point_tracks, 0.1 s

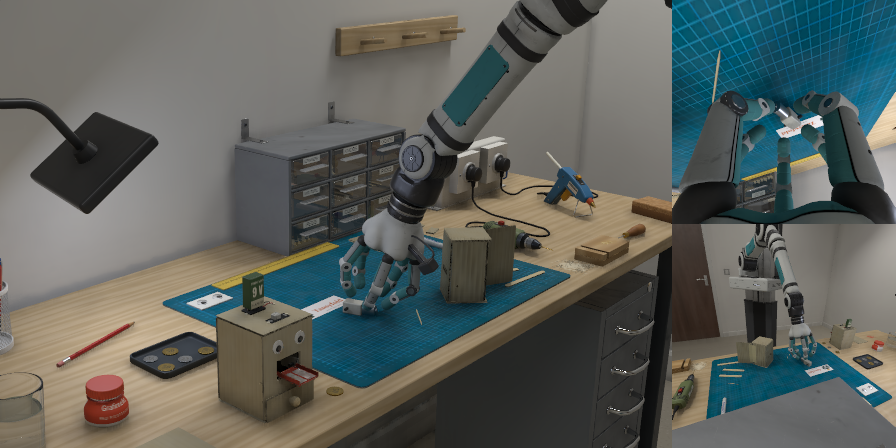R 56 111 1525, -33 84 42, -85 -46 25, 46, tips 0 -31 146, 31 -10 147, 18 25 147, -18 25 147, -31 -10 147. Camera 618, 1 -95 -31
0: (396.0, 229.3, 1.475)
1: (387.2, 301.0, 1.517)
2: (352.1, 281.6, 1.533)
3: (0.000, -0.031, 0.146)
4: (0.031, -0.010, 0.147)
5: (0.018, 0.025, 0.147)
6: (-0.018, 0.025, 0.147)
7: (-0.031, -0.010, 0.147)

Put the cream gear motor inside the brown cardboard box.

0: (395.4, 236.4, 1.477)
1: (383.8, 306.3, 1.521)
2: (354.1, 289.7, 1.535)
3: (0.000, -0.027, 0.145)
4: (0.025, -0.008, 0.145)
5: (0.014, 0.019, 0.144)
6: (-0.014, 0.019, 0.144)
7: (-0.025, -0.008, 0.145)
